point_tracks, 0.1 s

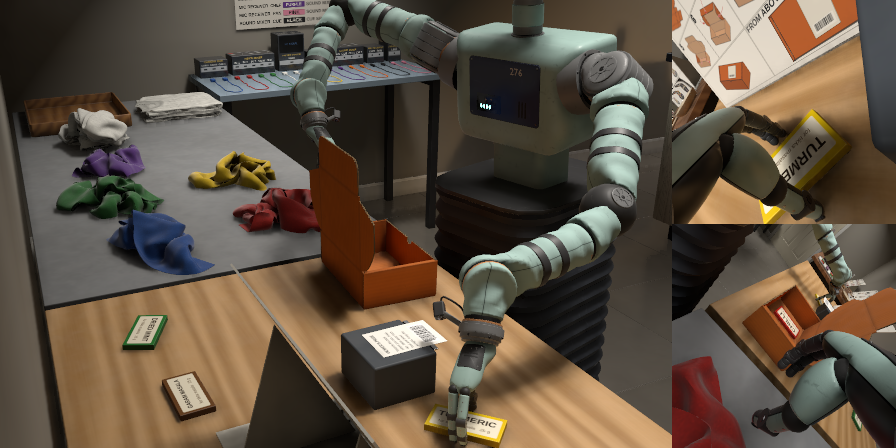R -24 -115 1773, -5 95 30, 40 29 -87, 50, tips 13 8 104, 18 71 105, 3 71 105. L 189 287 1098, 8 94 33, 40 -33 85, 76, tips 13 5 105, 18 -84 106, 3 -84 106. Base. Camera 686, -2 -93 -37
0: (327.0, 124.0, 1.737)
1: (319.1, 170.9, 1.804)
2: (330.6, 178.0, 1.742)
3: (0.013, 0.008, 0.104)
4: (0.018, 0.071, 0.105)
5: (0.003, 0.071, 0.105)
10: (462.1, 346.3, 1.058)
11: (472.2, 401.3, 1.139)
12: (455.3, 438.0, 1.057)
13: (0.013, 0.005, 0.105)
14: (0.018, -0.084, 0.106)
15: (0.003, -0.084, 0.106)
base: (0.000, 0.000, 0.000)

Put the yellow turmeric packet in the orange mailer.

0: (326.9, 124.0, 1.737)
1: (319.0, 171.0, 1.804)
2: (330.5, 178.1, 1.742)
4: (0.018, 0.070, 0.105)
10: (462.0, 346.7, 1.058)
11: (472.1, 401.7, 1.139)
12: (455.2, 438.3, 1.057)
